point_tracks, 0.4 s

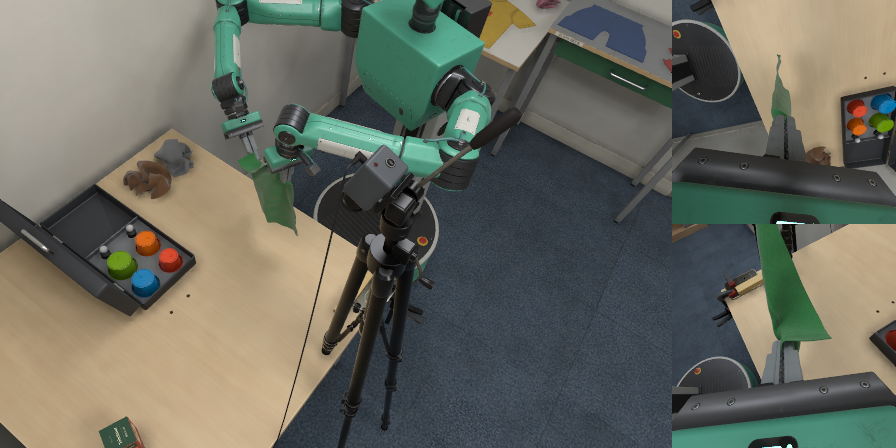R -240 -197 1517, 33 92 20, -84 39 -38, 3. L -131 -122 1340, -16 48 86, -86 36 -36, 2. Base. Camera 1418, 11 -58 -81
0: (238.1, 116.5, 1.494)
1: (256.8, 154.5, 1.522)
2: (249.8, 157.1, 1.513)
10: (288.1, 147.8, 1.237)
11: (280.7, 177.4, 1.336)
12: (288.3, 174.7, 1.344)
base: (0.000, 0.000, 0.000)

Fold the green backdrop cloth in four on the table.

0: (238.7, 122.9, 1.510)
1: (259.0, 159.6, 1.528)
2: (251.3, 162.6, 1.518)
10: (285.5, 132.8, 1.220)
11: (280.5, 167.8, 1.314)
12: (287.7, 165.1, 1.322)
